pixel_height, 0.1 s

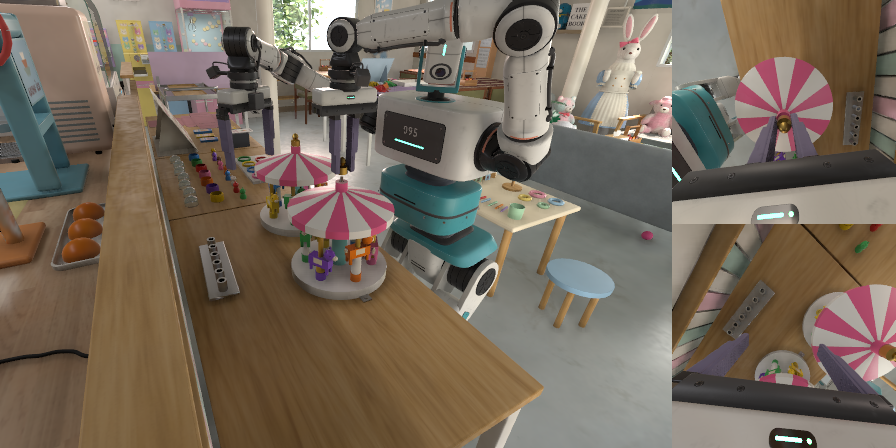R -210 279 855, 0 100 0, 52 0 85, 128. L 21 261 744, 0 100 0, -88 0 -47, 26. Base. Camera 549, 1 48 88, 100 -2 0

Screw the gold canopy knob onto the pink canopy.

L342166286500492500474
